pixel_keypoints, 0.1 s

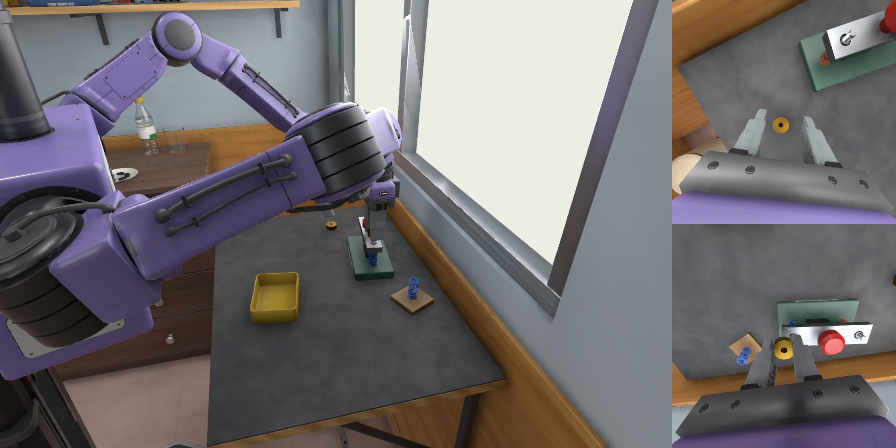R 81 13 852, 2 87 50, -23 -48 85, 26. L -7 -44 1064, 36 88 32, -42 46 -78, 48. Base. Camera 558, -2 -87 -50

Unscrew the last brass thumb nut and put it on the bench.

R539454471535539479541526467 L485404469496477470507461471 B500500500
